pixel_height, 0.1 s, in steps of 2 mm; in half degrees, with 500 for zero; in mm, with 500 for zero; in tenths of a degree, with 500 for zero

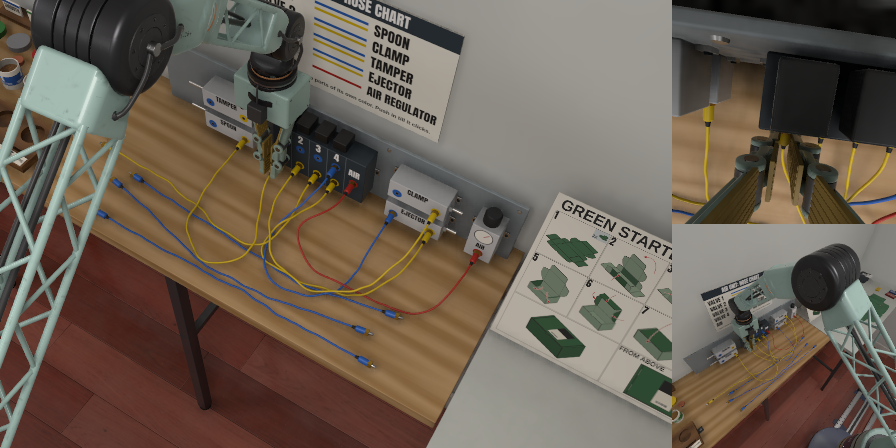R -69 1184 976, -2 100 -4, 86 0 -51, 11. Base. Camera 2098, 4 82 57, 100 -5 0

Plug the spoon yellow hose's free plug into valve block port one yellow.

R268168457500501500489 B500500500
